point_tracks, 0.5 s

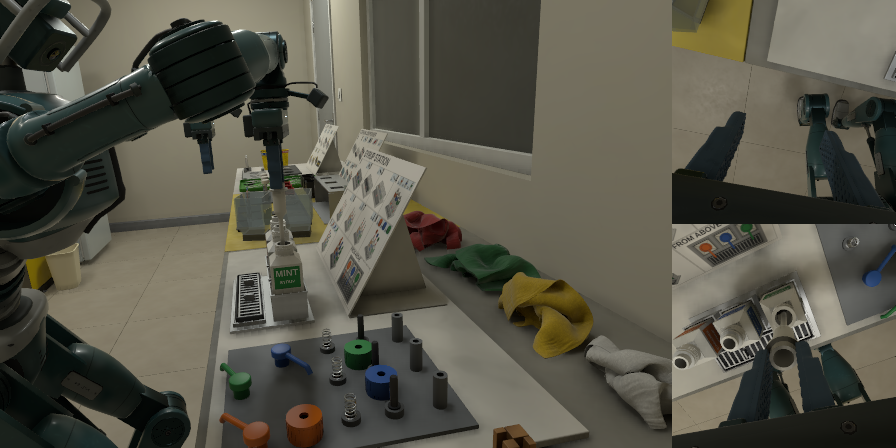R -102 -75 789, 6 97 25, 1 25 -97, 22. L -321 -144 1149, 6 96 26, 19 24 -95, 65. Base. Camera 392, -5 -97 -26
0: (269.3, 108.1, 0.759)
1: (277.4, 177.5, 0.809)
2: (274.7, 181.4, 0.769)
10: (201.1, 117.3, 1.119)
11: (206.1, 168.2, 1.109)
12: (208.8, 164.1, 1.190)
base: (0.000, 0.000, 0.000)

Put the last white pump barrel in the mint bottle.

0: (272.2, 151.6, 0.776)
1: (279.8, 217.0, 0.826)
2: (277.8, 222.4, 0.789)
10: (201.2, 117.3, 1.119)
11: (206.2, 168.2, 1.109)
12: (208.9, 164.0, 1.190)
